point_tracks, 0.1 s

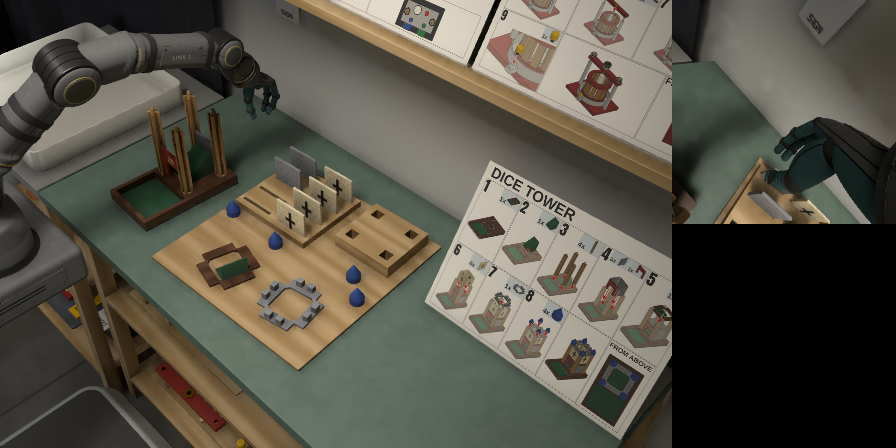R -162 -241 1650, -6 76 64, 68 -44 58, 23, tips 13 22 104, 20 57 105, 5 57 105. Base. Camera 1119, 0 -73 -68
0: (258.6, 59.6, 1.572)
1: (251.6, 113.8, 1.637)
2: (266.3, 106.6, 1.662)
3: (0.013, 0.022, 0.104)
4: (0.020, 0.057, 0.105)
5: (0.005, 0.057, 0.105)
base: (0.000, 0.000, 0.000)

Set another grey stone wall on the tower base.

0: (278.1, 86.3, 1.563)
1: (273.0, 139.1, 1.632)
2: (287.4, 130.5, 1.656)
3: (0.013, 0.022, 0.105)
5: (0.005, 0.056, 0.105)
